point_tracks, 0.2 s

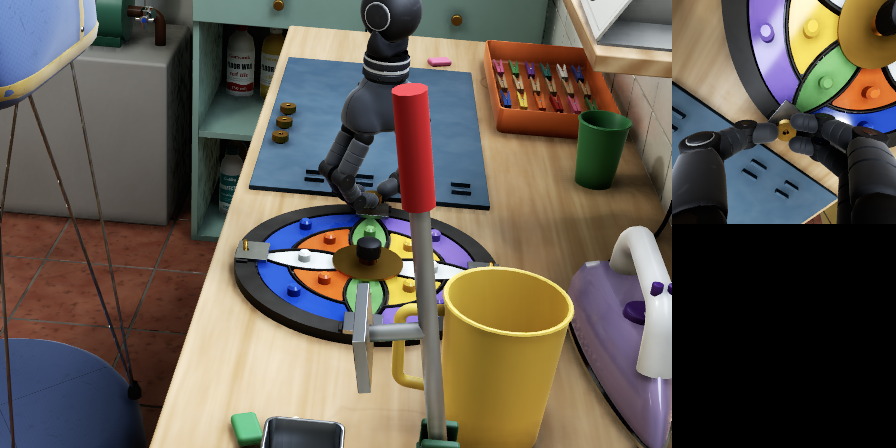R 51 -33 1495, -7 89 46, -83 20 -51, 12, tips 0 -18 157, 15 16 159, -15 17 159. Base. Camera 1522, 7 -89 -46
0: (380.5, 116.6, 1.440)
1: (382.4, 196.7, 1.503)
2: (362.9, 201.2, 1.487)
3: (0.000, -0.018, 0.157)
4: (0.015, 0.016, 0.159)
5: (-0.015, 0.017, 0.159)
base: (0.000, 0.000, 0.000)

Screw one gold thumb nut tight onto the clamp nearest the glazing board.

0: (380.0, 117.5, 1.439)
1: (379.4, 199.8, 1.496)
2: (364.9, 199.9, 1.492)
3: (0.000, -0.008, 0.152)
4: (0.015, 0.008, 0.154)
5: (-0.015, 0.008, 0.155)
